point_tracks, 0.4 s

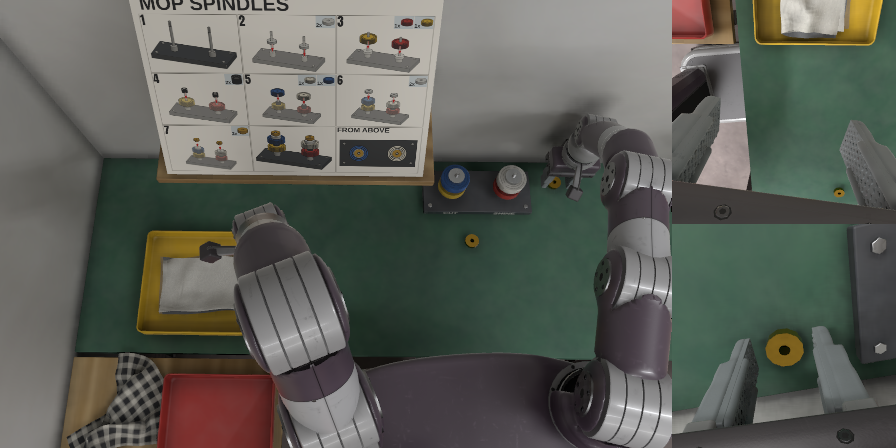R 493 -97 1357, 1 33 94, -100 -4 2, 43. L -95 84 1005, 1 33 94, 19 -93 32, 93. Base. Camera 1287, -1 -32 -95
0: (575.7, 156.2, 1.244)
1: (570.3, 180.2, 1.357)
2: (541.7, 179.2, 1.358)
10: (269.5, 253.7, 0.891)
11: (284.9, 242.2, 1.023)
12: (269.7, 307.4, 0.987)
base: (0.000, 0.000, 0.000)

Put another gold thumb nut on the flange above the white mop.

0: (574.3, 157.8, 1.251)
1: (569.1, 181.5, 1.364)
2: (540.6, 180.4, 1.365)
10: (269.7, 253.6, 0.891)
11: (285.0, 242.2, 1.023)
12: (269.8, 307.4, 0.987)
